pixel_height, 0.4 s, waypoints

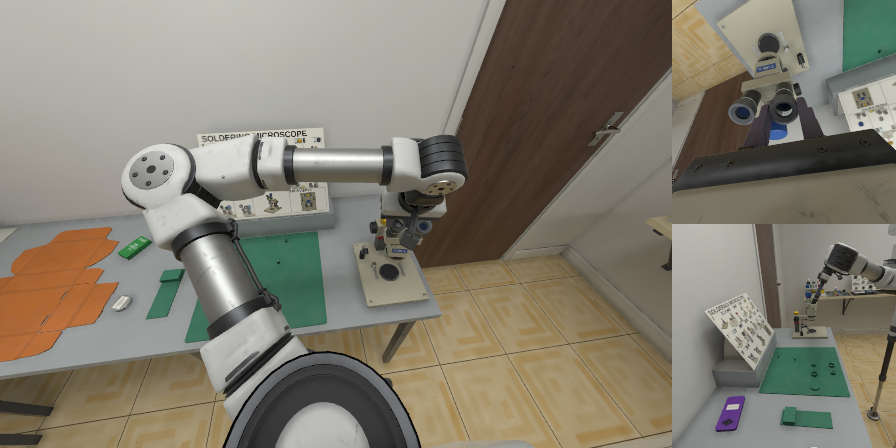R 147 369 366, 3 91 42, -100 0 6, 35. Base. Camera 678, 0 72 70, 100 0 0

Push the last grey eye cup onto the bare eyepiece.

R397223299500500500465 B500500500
